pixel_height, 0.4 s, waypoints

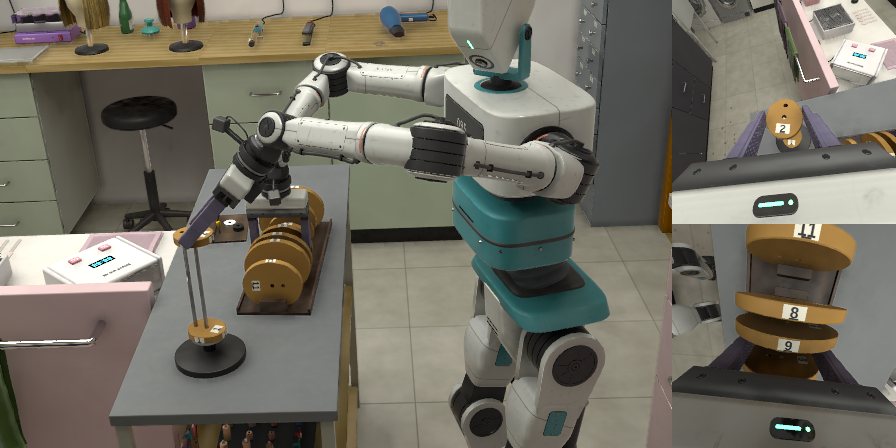R -170 946 1723, 0 100 0, -99 0 10, 96. L -300 717 1434, -68 73 5, 12 4 99, 66. Base. Camera 994, -2 45 89, 100 6 0

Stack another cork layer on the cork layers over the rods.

R282265036500500500500 L192232274500500500488 B500500500
